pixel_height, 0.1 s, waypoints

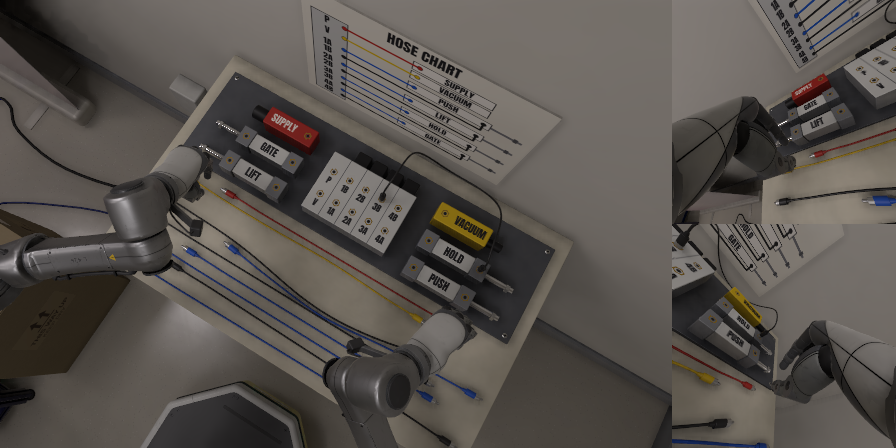R 210 952 23, 43 90 -6, 62 -25 74, 10, tips 15 32 134, 17 69 135, 7 47 80, -11 44 71. L -258 953 310, -2 100 4, -32 3 -95, 9, tips 16 -32 134, 17 -69 135, 7 -47 80, -11 -43 71. Base. Camera 1087, 0 97 23, 100 0 0

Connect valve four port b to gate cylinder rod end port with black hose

R440342107492497494501t500499500i500500500m500499500r500500500 L180186108515511529499t500500500i500500500m500500500r499500500 B500500501
